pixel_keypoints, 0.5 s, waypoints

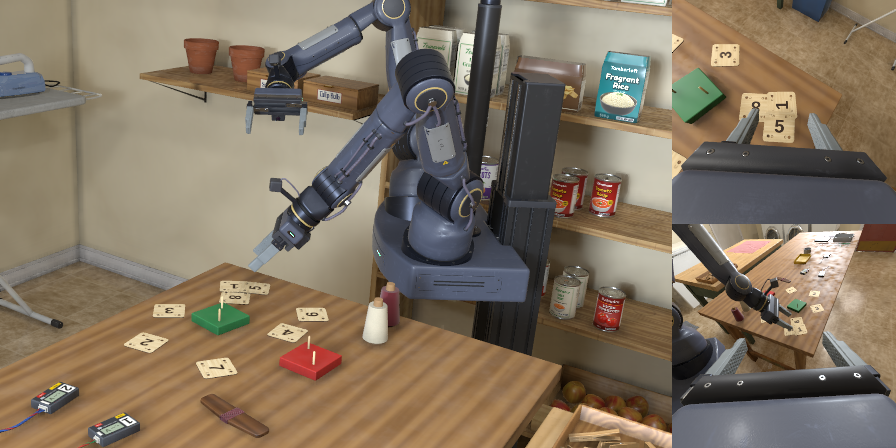R -140 -220 1944, -3 73 -68, -100 -3 1, 110. L -163 69 1770, -71 65 27, 3 -35 94, 71. Camera 738, 7 -94 -33

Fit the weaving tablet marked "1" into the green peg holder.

R442307500467357500410355500 L460509504423554503419579503
